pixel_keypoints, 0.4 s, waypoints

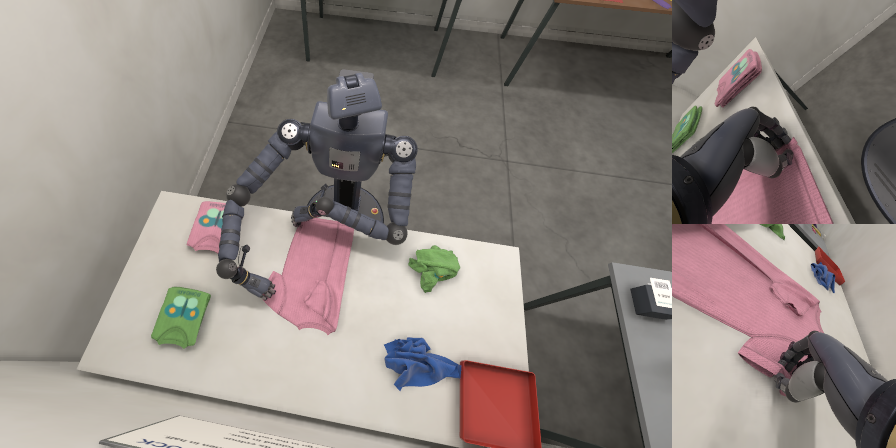R -290 266 1289, 3 43 90, 94 30 -17, 8, tips 16 39 121, 21 60 124, 4 63 124, -12 61 122, -27 63 109. L -150 -22 1423, -2 41 91, 98 17 -5, 10, tips 15 -38 122, 21 -62 124, 4 -64 124, -13 -61 122, -28 -63 109. Base. Camera 1298, 1 -42 -91

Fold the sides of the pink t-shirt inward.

R424583500429592499432595501t500501500i500499500m500499500r500498500l500498500 L466473500469492500466491500t500496500i500503500m500503500r500503500l500503500 B500500500
